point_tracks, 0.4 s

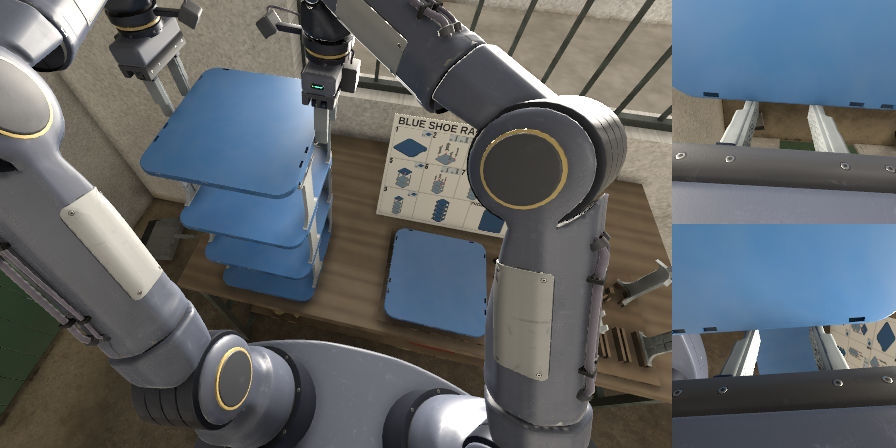R -17 -170 551, -5 54 84, 23 -81 54, 50. L -285 -223 582, 2 56 83, -23 81 -54, 50. Base. Camera 834, 0 -54 -84
0: (326.9, 53.6, 0.450)
1: (319.8, 136.6, 0.532)
2: (329.9, 110.1, 0.570)
10: (141.2, 27.9, 0.482)
11: (166.2, 110.7, 0.563)
12: (185.2, 87.1, 0.600)
base: (0.000, 0.000, 0.000)

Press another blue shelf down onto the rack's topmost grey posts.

0: (324.3, 50.7, 0.447)
1: (316.2, 134.4, 0.529)
2: (326.7, 107.9, 0.567)
10: (143.0, 25.4, 0.479)
11: (169.0, 109.3, 0.559)
12: (188.2, 85.8, 0.597)
